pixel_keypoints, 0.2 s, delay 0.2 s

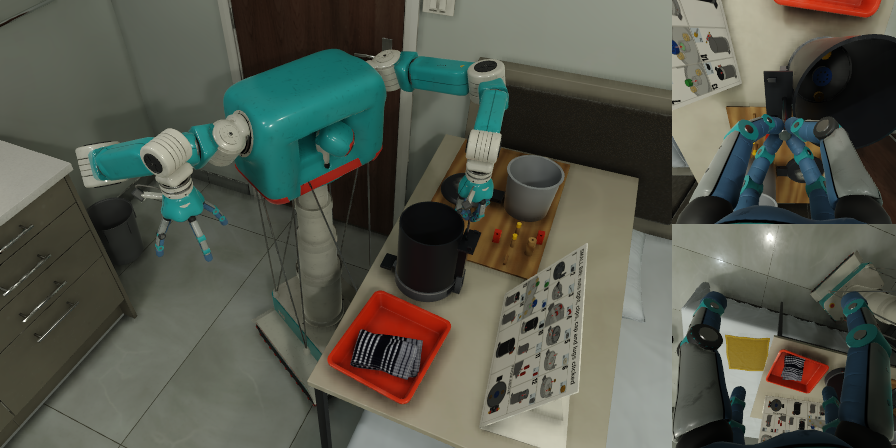R -299 25 1123, 3 72 70, 81 -43 40, 126, tips 0 -73 123, 72 0 123, 0 72 123, -72 0 123. L 340 -23 1361, 4 71 70, -94 26 -21, 8, tips 0 11 122, 9 0 123, 0 -11 123, -12 0 123. Base. Camera 1239, -3 -72 -70

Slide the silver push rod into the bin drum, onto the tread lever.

R343451500i500500500r500500500 L639440512628495512635493511t499488493i481501488m497519489r520501488 B500500500
